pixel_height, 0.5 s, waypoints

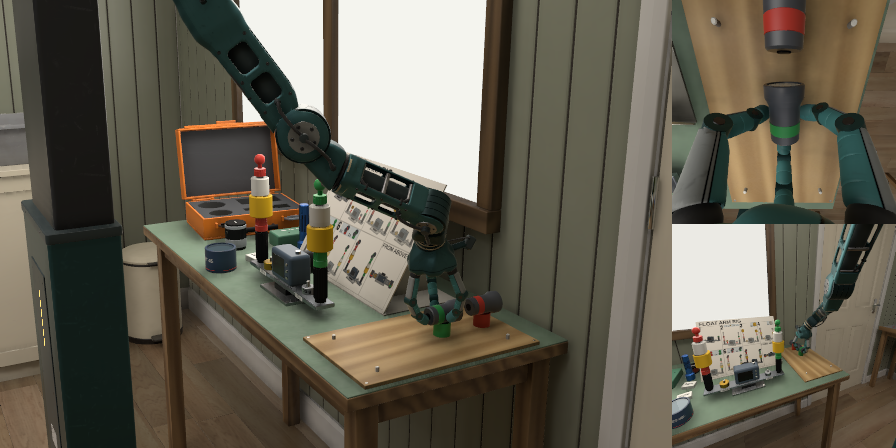R 194 587 1467, 12 99 7, -1 7 -100, 39, tips 0 -27 153, 25 14 153, -24 14 153. Base. Camera 635, 0 27 96, 100 0 0

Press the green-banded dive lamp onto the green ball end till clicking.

R435312048500500500481t500532482i463478473m537479474 B500500500
